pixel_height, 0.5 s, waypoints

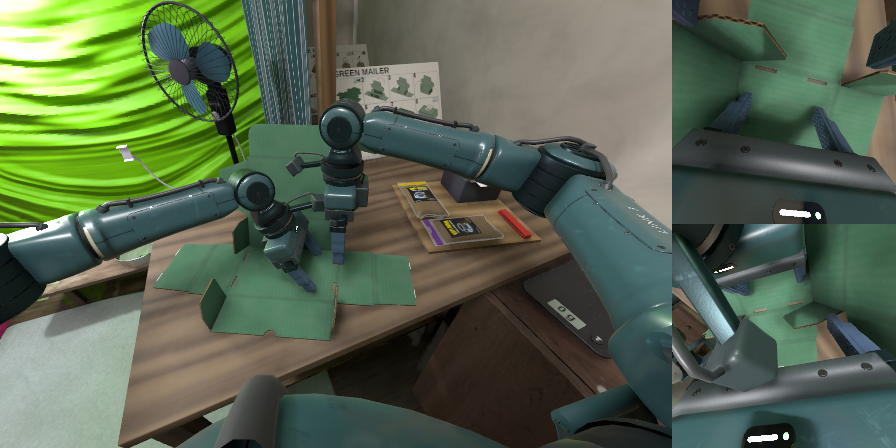R 9 344 356, -1 99 -11, 9 11 99, 110. L -48 418 341, 42 91 -3, -7 0 -100, 83. Base. Head -14 41. Camera 436, 0 66 75, 100 0 0

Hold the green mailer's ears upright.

R339246085494499500500 L312269009501501500501 B500500500
